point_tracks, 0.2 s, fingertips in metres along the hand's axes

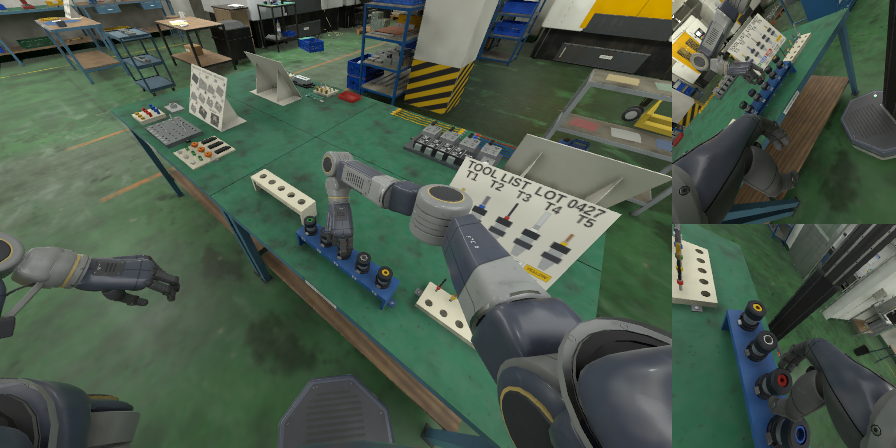R 26 58 691, 0 64 76, 6 76 -64, 45, tips 15 17 124, 24 76 126, 6 77 125, -10 40 66, -22 40 59. L -399 164 498, 0 64 77, -94 26 -22, 40, tips 15 -19 124, 24 -74 125, 7 -74 125, -10 -40 66, -21 -39 60. Base. Camera 712, 0 -64 -77
0: (345.0, 215.7, 0.600)
1: (342.7, 233.4, 0.712)
2: (344.5, 250.6, 0.671)
3 thumb: (0.015, 0.017, 0.124)
4 index: (0.024, 0.076, 0.126)
5 middle: (0.006, 0.077, 0.125)
6 ring: (-0.010, 0.040, 0.066)
7 little: (-0.022, 0.040, 0.059)
10: (114.9, 270.8, 0.406)
11: (140.2, 301.3, 0.491)
12: (170.3, 292.4, 0.504)
13 thumb: (0.015, -0.019, 0.124)
14 index: (0.024, -0.074, 0.125)
15 middle: (0.007, -0.074, 0.125)
16 ring: (-0.010, -0.040, 0.066)
17 little: (-0.021, -0.039, 0.060)
base: (0.000, 0.000, 0.000)

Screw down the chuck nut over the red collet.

0: (344.6, 215.8, 0.600)
1: (342.5, 234.3, 0.710)
2: (344.2, 249.6, 0.673)
3 thumb: (0.015, 0.022, 0.124)
4 index: (0.024, 0.070, 0.126)
5 middle: (0.006, 0.072, 0.125)
7 little: (-0.021, 0.040, 0.059)
10: (114.4, 271.0, 0.406)
11: (139.8, 301.4, 0.491)
12: (170.0, 292.5, 0.504)
16 ring: (-0.010, -0.041, 0.066)
17 little: (-0.021, -0.039, 0.059)
